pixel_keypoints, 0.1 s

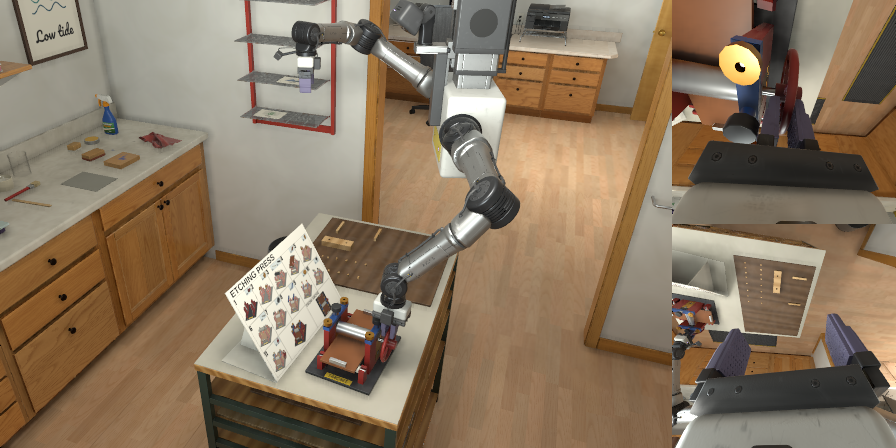R -101 -482 1959, -1 86 50, 5 -50 86, 94. L 151 299 1591, -3 86 51, 90 25 -36, 14. Base. Camera 1195, 1 -86 -50

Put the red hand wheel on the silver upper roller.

R470239500 L559598491560652493548646492 B500500500
